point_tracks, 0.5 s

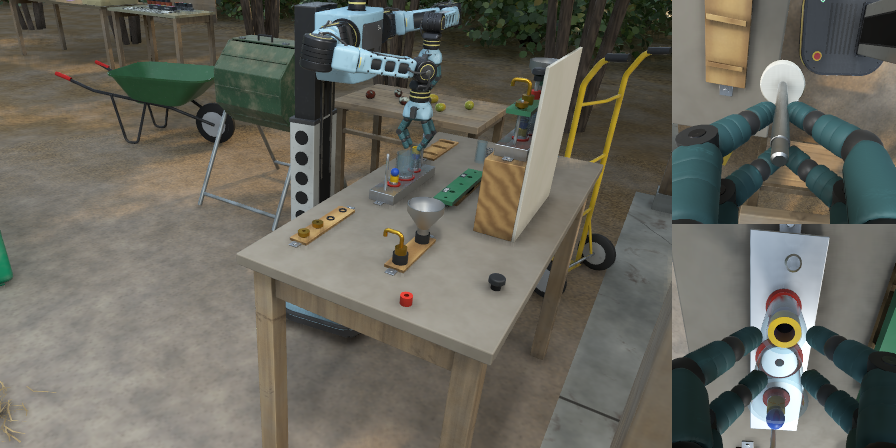R 240 -243 1629, -3 89 46, 89 23 -40, 30, tips 19 -23 131, 19 23 131, -19 21 130, -19 -21 130. L 335 -507 1972, -3 89 45, -92 -20 34, 5, tips 19 9 132, 19 -12 132, -19 -5 130, -19 6 130. Base. Camera 1481, 3 -89 -46
0: (417.9, 103.9, 1.575)
1: (406.4, 141.6, 1.639)
2: (421.8, 144.4, 1.619)
3: (0.019, -0.023, 0.131)
4: (0.019, 0.023, 0.131)
5: (-0.019, 0.021, 0.130)
6: (-0.019, -0.021, 0.130)
10: (429.7, 51.4, 1.917)
11: (422.9, 84.8, 1.976)
12: (429.4, 85.6, 1.967)
13: (0.019, 0.009, 0.132)
14: (0.019, -0.012, 0.132)
15: (-0.019, -0.005, 0.130)
16: (-0.019, 0.006, 0.130)
base: (0.000, 0.000, 0.000)

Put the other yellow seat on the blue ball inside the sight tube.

0: (419.9, 95.3, 1.566)
1: (408.2, 133.5, 1.631)
2: (423.9, 136.3, 1.610)
5: (-0.019, 0.023, 0.131)
6: (-0.019, -0.023, 0.131)
10: (429.7, 51.3, 1.917)
11: (423.4, 84.8, 1.975)
12: (428.9, 85.4, 1.968)
13: (0.019, -0.001, 0.128)
14: (0.019, 0.004, 0.125)
15: (-0.019, 0.006, 0.125)
16: (-0.019, -0.005, 0.125)
